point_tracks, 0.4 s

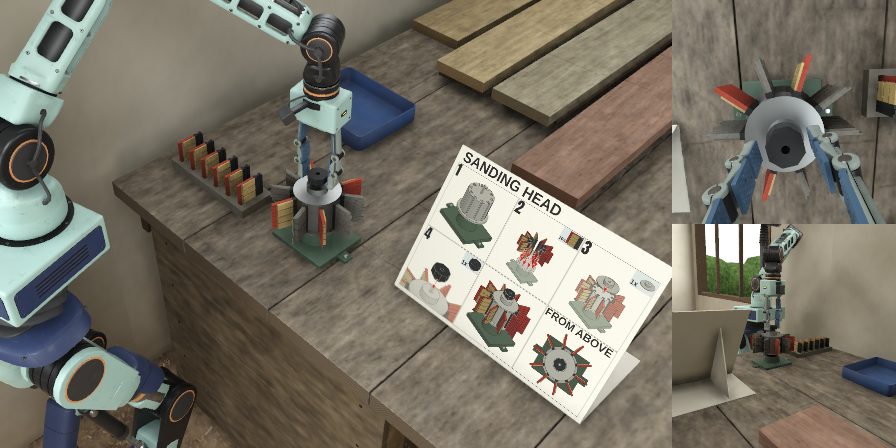R -33 -100 1479, -4 73 68, -85 -39 36, 52. Base. Camera 1105, 3 -74 -68
0: (319.3, 118.5, 1.397)
1: (333.5, 177.4, 1.466)
2: (301.5, 163.5, 1.492)
base: (0.000, 0.000, 0.000)

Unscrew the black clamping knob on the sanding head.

0: (319.2, 118.6, 1.396)
1: (327.5, 175.1, 1.470)
2: (307.4, 165.9, 1.487)
